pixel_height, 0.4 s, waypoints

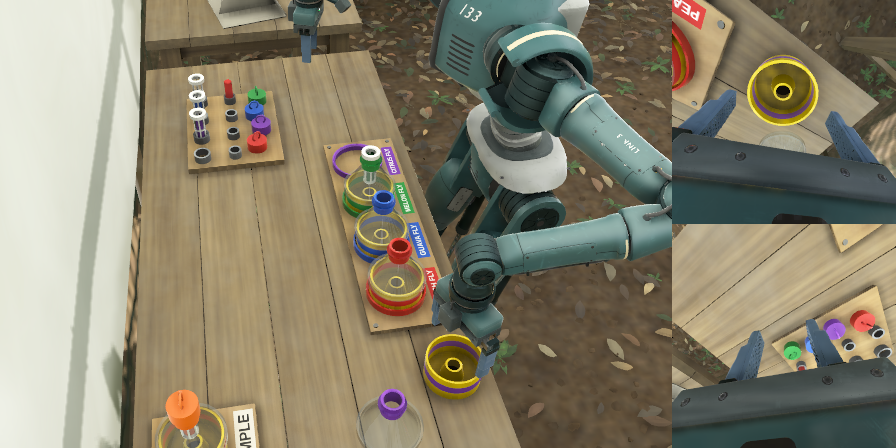R -60 868 1432, -1 100 0, -18 0 -98, 53. L 207 957 672, 0 100 0, 50 0 -86, 110. Base. Camera 1053, 0 71 70, 100 0 0

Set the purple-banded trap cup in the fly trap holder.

R306048180500500500501 L458347085499501501500 B499500500
